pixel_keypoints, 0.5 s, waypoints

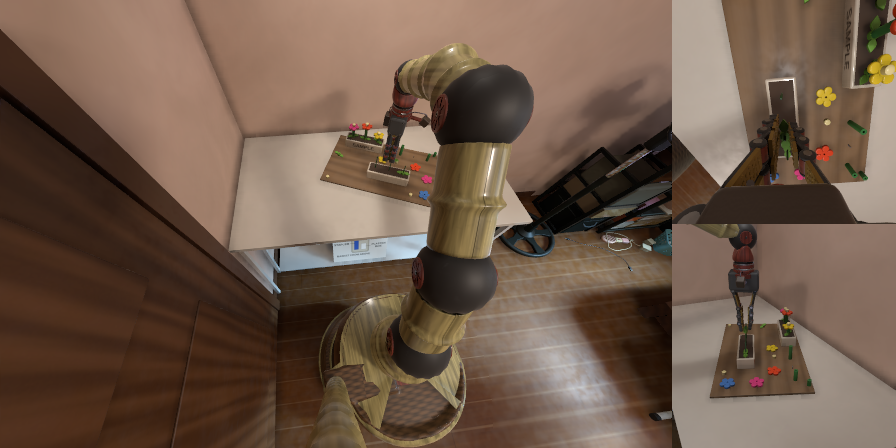R 206 -261 856, 1 51 86, 35 -81 48, 13. Camera 730, 0 -51 -86

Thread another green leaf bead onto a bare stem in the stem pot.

R557374556549414553550408545
